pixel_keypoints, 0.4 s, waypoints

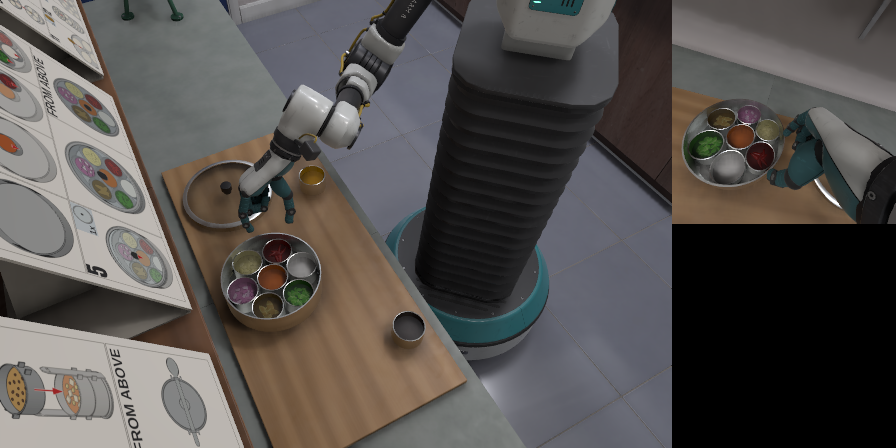R -127 -4 974, 11 82 56, -96 23 -15, 39, tips 15 9 124, 15 84 125, 6 43 74, -10 40 65, -21 39 60. Base. Camera 886, -2 -59 -80

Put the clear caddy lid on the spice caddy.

R419365568432456534406452548t500501500i500499500m500500500r500500501l500500500 B500500500
